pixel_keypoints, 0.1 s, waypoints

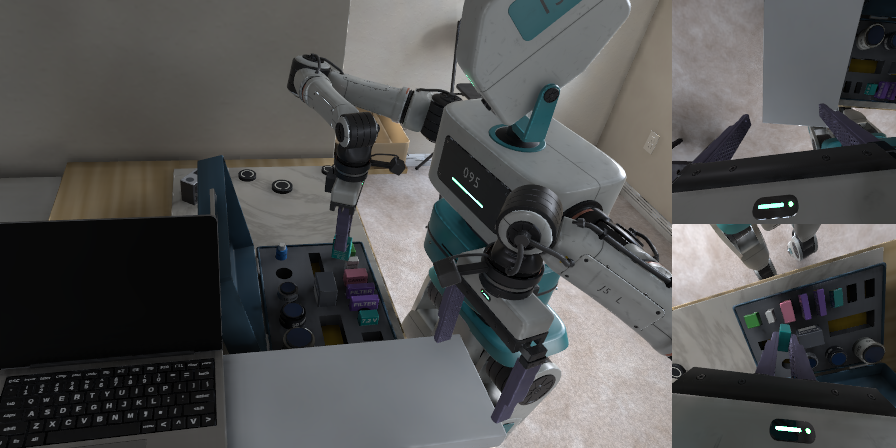R 13 35 1164, -10 78 61, -21 59 -78, 19. L 184 199 764, -10 79 61, -40 -59 70, 128. Base. Camera 1749, 10 -79 -61

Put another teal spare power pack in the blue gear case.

R528485452521552449521562461 L657624500604657500665782500 B500500500
